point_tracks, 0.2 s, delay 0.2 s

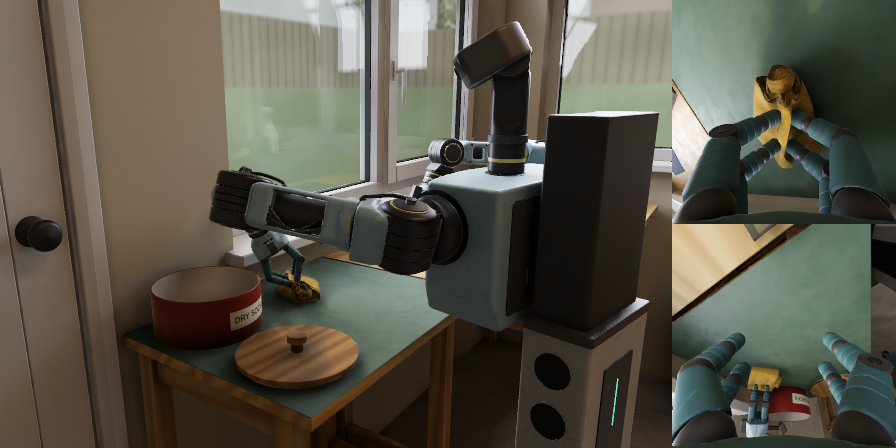R 189 38 1294, -32 94 6, 42 20 -88, 80, tips 18 -48 131, 19 48 131, -19 48 131, -19 -48 131. L -104 126 1263, 47 82 33, -84 53 -13, 4, tips 18 11 128, 19 -9 128, -19 -10 129, -19 9 128. Base. Camera 466, -1 -97 -24
0: (430.8, 191.5, 1.286)
1: (402.9, 234.4, 1.339)
2: (425.9, 244.1, 1.250)
3: (0.018, -0.048, 0.131)
4: (0.019, 0.048, 0.131)
5: (-0.019, 0.048, 0.131)
6: (-0.019, -0.048, 0.131)
10: (264.0, 235.5, 1.223)
11: (286.1, 280.0, 1.261)
12: (294.8, 274.4, 1.264)
13: (0.018, 0.011, 0.128)
14: (0.019, -0.009, 0.128)
15: (-0.019, -0.010, 0.129)
16: (-0.019, 0.009, 0.128)
base: (0.000, 0.000, 0.000)

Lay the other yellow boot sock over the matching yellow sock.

0: (431.3, 191.5, 1.286)
1: (403.2, 234.4, 1.338)
2: (426.4, 244.1, 1.249)
3: (0.018, -0.049, 0.131)
4: (0.019, 0.049, 0.131)
5: (-0.019, 0.049, 0.131)
10: (269.7, 230.4, 1.223)
11: (278.2, 280.8, 1.256)
12: (298.8, 271.5, 1.266)
13: (0.018, 0.024, 0.131)
14: (0.019, -0.025, 0.131)
15: (-0.019, -0.025, 0.131)
16: (-0.019, 0.024, 0.132)
